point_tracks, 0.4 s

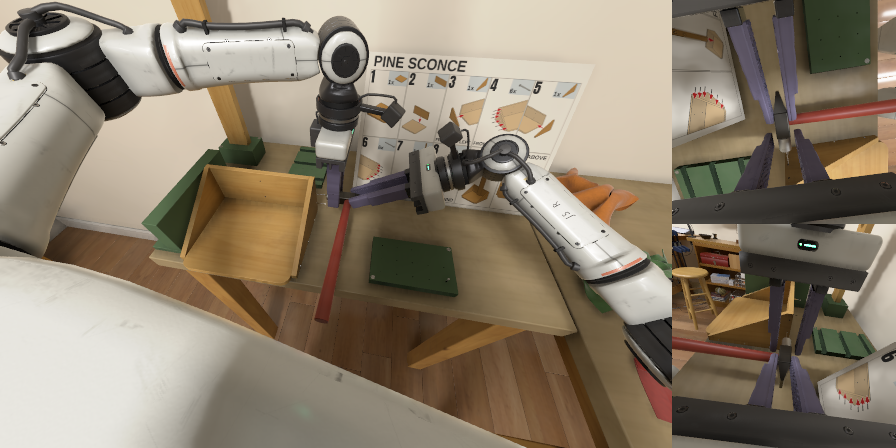R 45 -58 489, -86 18 48, 17 -78 60, 21. L -1 -64 496, -3 61 79, -18 78 -60, 34. Base. Head 20 52. Camera 414, 0 -62 -79
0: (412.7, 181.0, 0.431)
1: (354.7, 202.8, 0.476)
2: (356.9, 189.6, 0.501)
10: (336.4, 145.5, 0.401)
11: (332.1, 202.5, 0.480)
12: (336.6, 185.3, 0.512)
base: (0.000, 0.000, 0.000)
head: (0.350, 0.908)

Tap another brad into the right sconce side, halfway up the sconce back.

0: (410.1, 180.7, 0.432)
1: (352.8, 199.0, 0.482)
2: (353.9, 192.5, 0.494)
10: (335.9, 145.5, 0.401)
11: (333.3, 196.8, 0.490)
12: (335.0, 190.4, 0.502)
head: (0.348, 0.908)
